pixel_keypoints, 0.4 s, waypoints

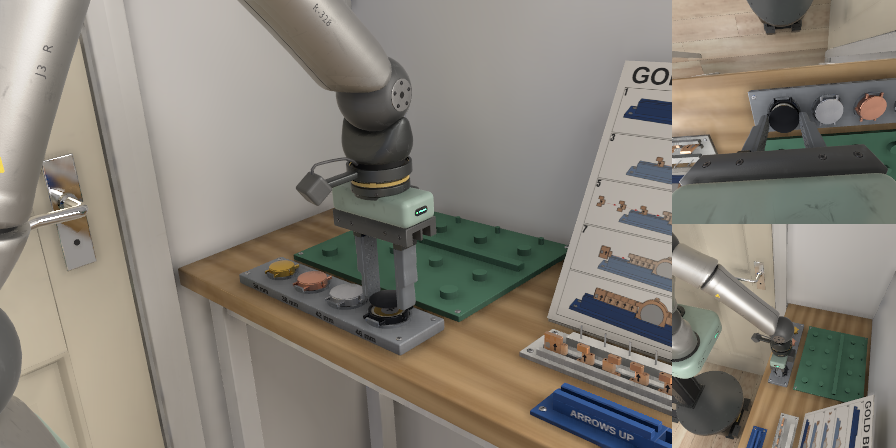R 59 74 821, 9 93 35, -67 -20 71, 43. Camera 404, -9 -93 -35

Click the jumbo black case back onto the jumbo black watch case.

R542452501569614503531592499
